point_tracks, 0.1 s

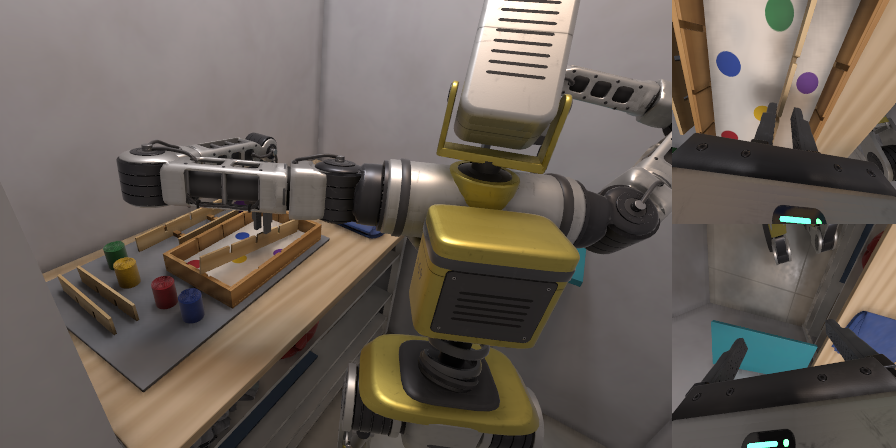R 391 -120 804, -7 86 51, -99 -11 5, 110. L -190 7 906, -8 86 50, 85 32 -42, 21. Base. Camera 582, 7 -86 -51
0: (524.0, 117.7, 0.743)
1: (534.8, 173.6, 0.801)
2: (477.1, 167.7, 0.807)
10: (260.3, 182.7, 0.846)
11: (267.6, 228.2, 0.897)
12: (255.3, 223.0, 0.915)
base: (0.000, 0.000, 0.000)

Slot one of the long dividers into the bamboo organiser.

10: (260.2, 182.7, 0.846)
11: (268.5, 228.6, 0.896)
12: (254.3, 222.6, 0.916)
